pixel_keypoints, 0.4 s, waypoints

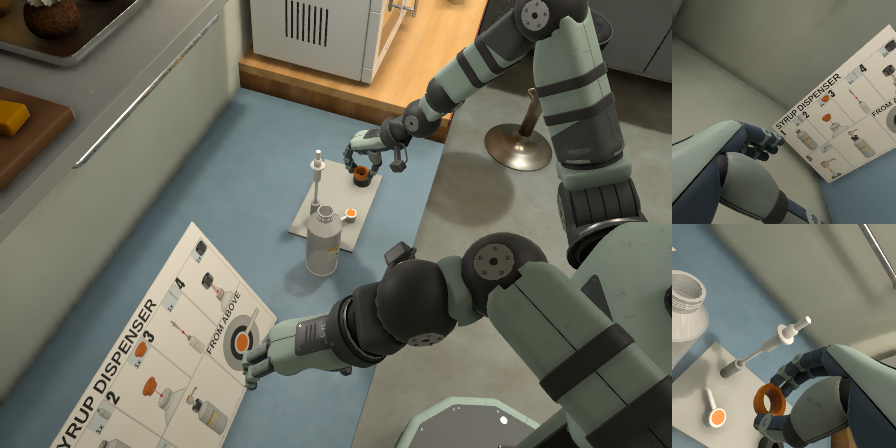R 54 -114 1100, -6 61 79, -88 -40 24, 27, tips 13 18 104, 20 58 105, 5 58 105, -9 36 47. L -39 157 575, -6 61 79, 100 6 3, 81, tips 13 10 103, 18 -89 104, 3 -89 105, -11 -90 102. Base. Camera 989, 7 -61 -79

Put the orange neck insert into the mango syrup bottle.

R511373420514443430499437425t501514497i499492498m500493498r500499500 L465634499509714499418708499 B500500500
